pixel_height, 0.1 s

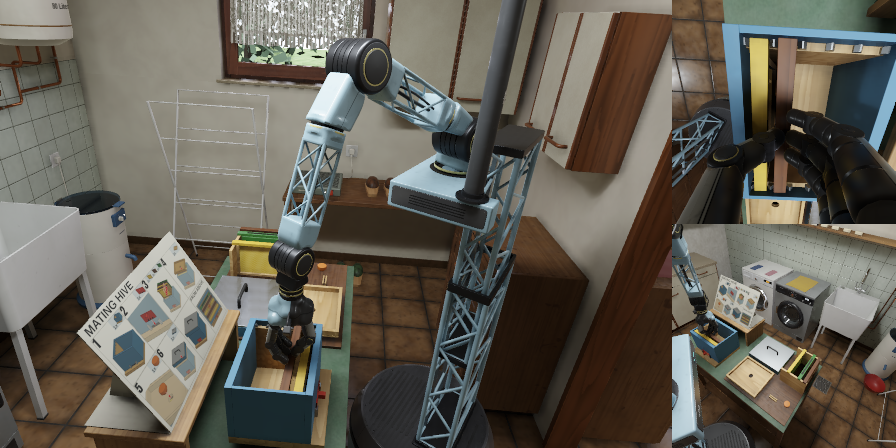R -75 795 848, 0 100 -1, -100 0 6, 0, tips 0 -11 175, 30 12 178, 0 12 178, -30 11 178. Camera 1012, 2 45 89, 100 -6 0

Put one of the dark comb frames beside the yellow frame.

R290349215500500500501t500518491i500490496m500492497r500489496
